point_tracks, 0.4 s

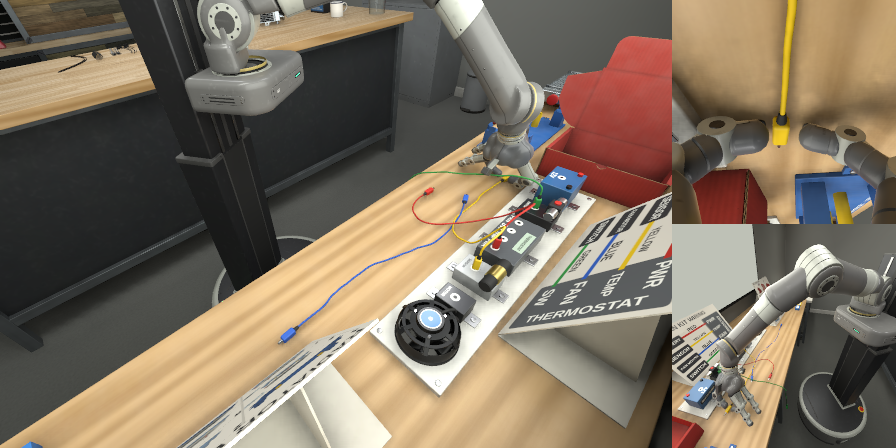R 489 -133 903, 35 46 81, -59 -56 58, 22, tips 0 -24 158, 30 125 157, 0 22 160, -30 124 157. Base. Camera 1356, -5 -74 -67
0: (507.7, 150.0, 0.806)
1: (510.4, 180.6, 0.891)
2: (497.3, 173.7, 0.916)
3: (0.000, -0.024, 0.158)
4: (0.030, 0.125, 0.157)
5: (0.000, 0.022, 0.160)
6: (-0.030, 0.124, 0.157)
base: (0.000, 0.000, 0.000)

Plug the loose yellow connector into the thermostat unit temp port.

0: (507.4, 151.2, 0.808)
1: (509.1, 181.0, 0.895)
2: (498.2, 175.2, 0.915)
3: (0.000, -0.020, 0.158)
5: (0.000, 0.018, 0.160)
6: (-0.030, 0.125, 0.157)
